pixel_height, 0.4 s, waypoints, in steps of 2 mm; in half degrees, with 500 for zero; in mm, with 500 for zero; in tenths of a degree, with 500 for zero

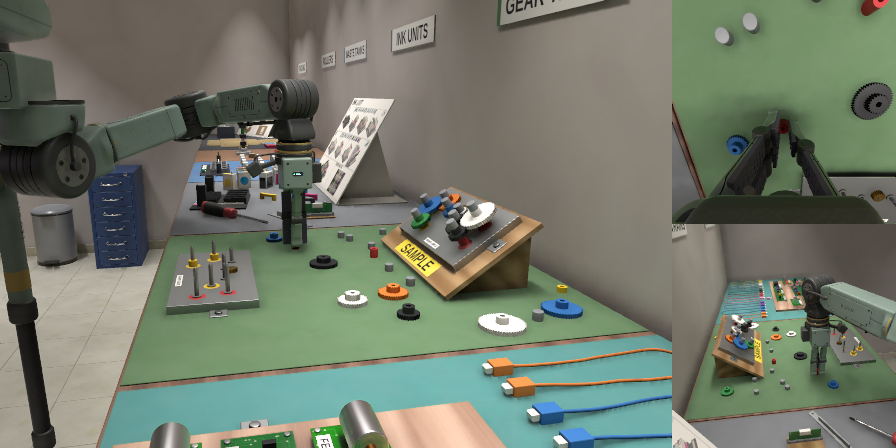R -75 255 974, 0 100 0, 21 0 -98, 11. Base. Camera 1102, 0 23 97, 100 0 0

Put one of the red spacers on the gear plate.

R292234426500500500489
